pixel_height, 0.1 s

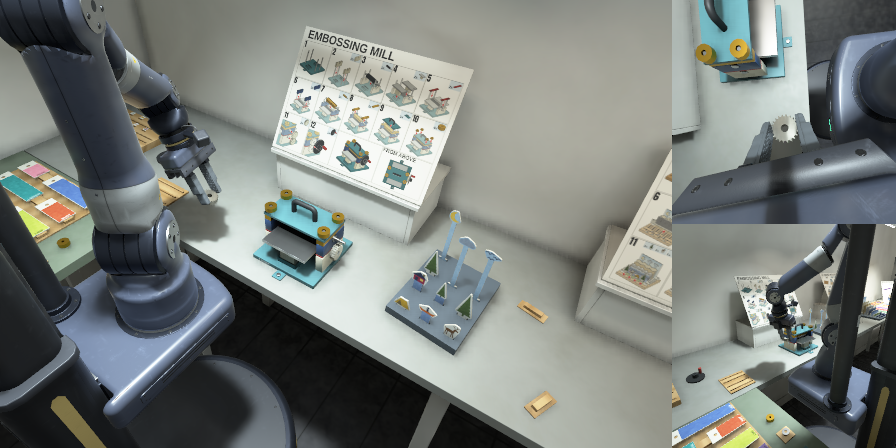R -246 572 726, 34 93 -12, -35 0 -94, 34. Base. Camera 702, 3 66 75, 100 -5 0

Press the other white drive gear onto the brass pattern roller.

R221191155506503516491 B500500500
